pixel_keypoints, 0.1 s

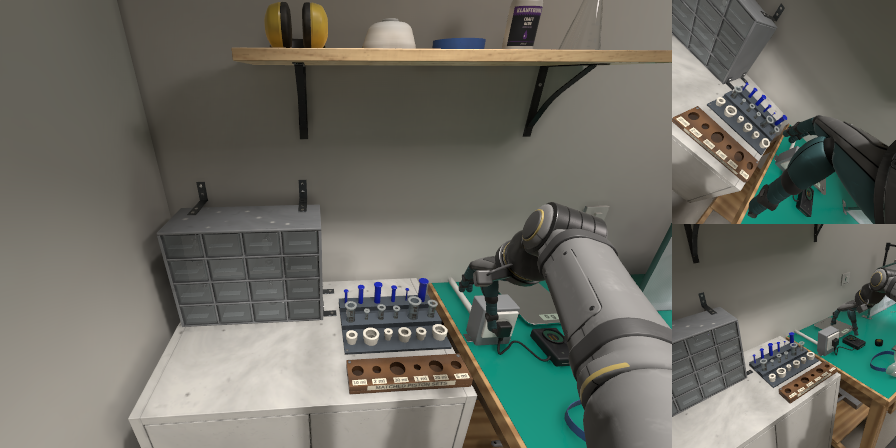R 243 138 533, 0 90 43, -4 -43 90, 81, tips 13 -10 103, 20 89 104, 5 90 105. Base. Head -2 25. Camera 634, 0 -90 -43

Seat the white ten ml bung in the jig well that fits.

R655527499654650499628592499 B516506526
